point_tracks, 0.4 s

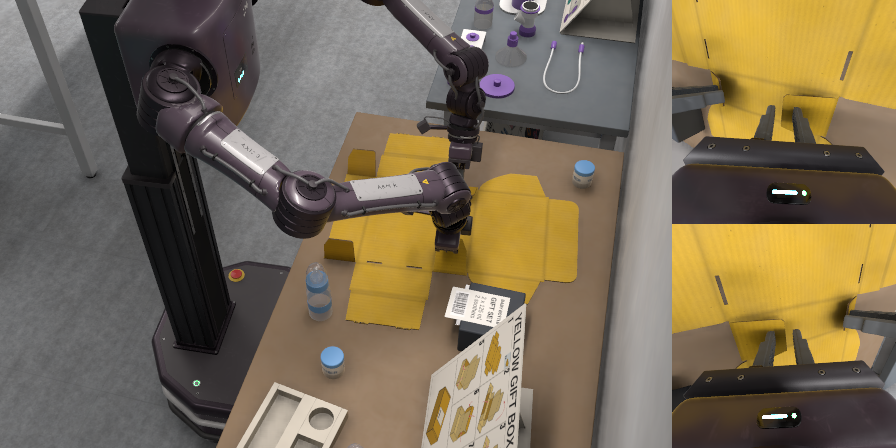R 243 28 1850, 13 30 95, 16 -95 28, 25. L 271 -74 1938, -3 91 41, 20 -40 90, 25. Base. Camera 1456, -6 -67 -74
0: (448.6, 218.9, 1.736)
1: (447.8, 246.0, 1.843)
2: (450.4, 226.0, 1.856)
10: (461.3, 138.6, 1.889)
11: (457.2, 186.2, 1.958)
12: (455.6, 193.5, 1.918)
base: (0.000, 0.000, 0.000)

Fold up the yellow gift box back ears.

0: (448.8, 216.6, 1.737)
1: (448.0, 243.7, 1.844)
2: (450.6, 223.6, 1.856)
10: (461.0, 138.2, 1.886)
11: (457.2, 186.2, 1.955)
12: (455.6, 193.3, 1.914)
